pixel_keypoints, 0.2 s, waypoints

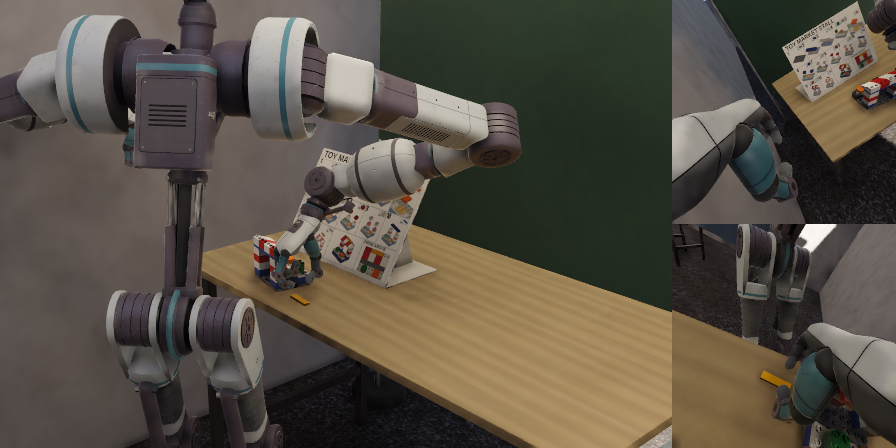R -88 150 2032, 10 97 23, -82 21 -53, 18, tips 24 31 134, 25 85 136, 9 55 93. L -509 -154 2290, 4 98 20, -83 15 -54, 23, tips 24 -28 133, 25 -88 135, 8 -55 93. Base. Camera 826, 0 -95 -32

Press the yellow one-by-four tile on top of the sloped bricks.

R458519500471587501455594499t500499500i500500500m500500500 L311349500306416499323413501t500500500i500500500m500500500 B500500500
